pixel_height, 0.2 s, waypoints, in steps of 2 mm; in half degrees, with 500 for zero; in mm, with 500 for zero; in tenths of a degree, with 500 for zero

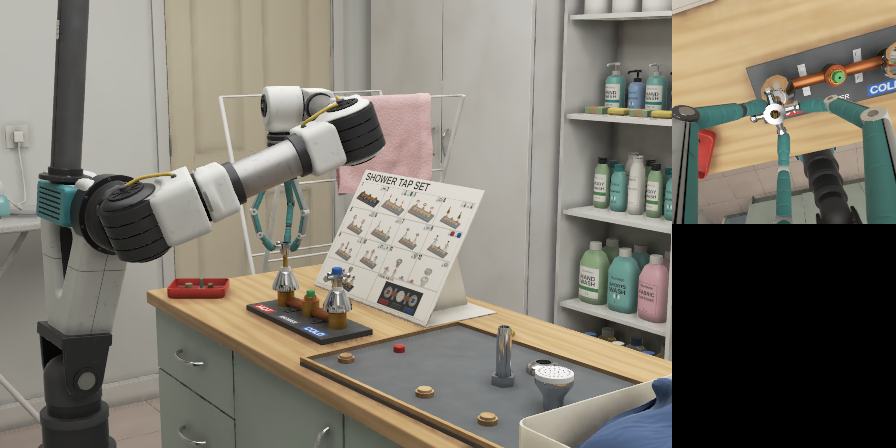R -113 402 1942, 0 100 0, -21 0 -98, 41, tips 0 -28 198, 23 13 199, -22 13 199. Base. Camera 1430, 0 18 98, 100 1 0

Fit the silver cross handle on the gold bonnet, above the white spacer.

R283256500500500500486t500513496i485489495m515489495 B500500500
